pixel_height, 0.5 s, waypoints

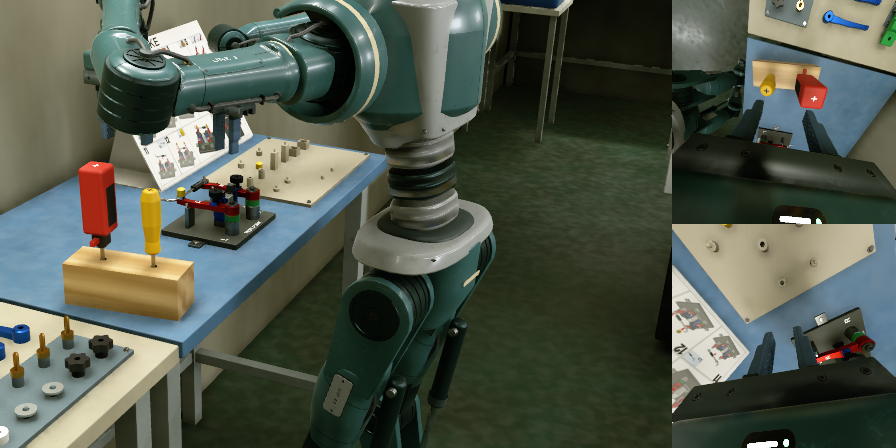R -193 633 1881, -1 100 0, 79 0 -61, 27. L -292 460 1407, 0 100 0, -93 0 37, 56. Base. Camera 734, 2 39 92, 100 -4 0

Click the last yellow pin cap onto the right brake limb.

R256131088500526499500 L126132274500500500500 B500500500
